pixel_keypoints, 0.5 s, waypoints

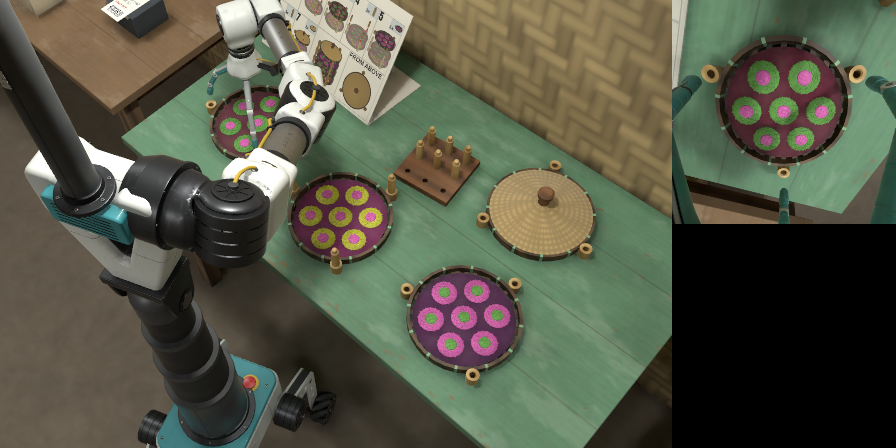R -203 -283 1895, 5 54 84, -81 51 -28, 175, tips 0 -123 184, 106 61 184, -106 61 184. Base. Camera 1494, -5 -54 -84

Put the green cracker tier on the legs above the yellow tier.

R412286508450309506387362508t500513507i490495507m510495507
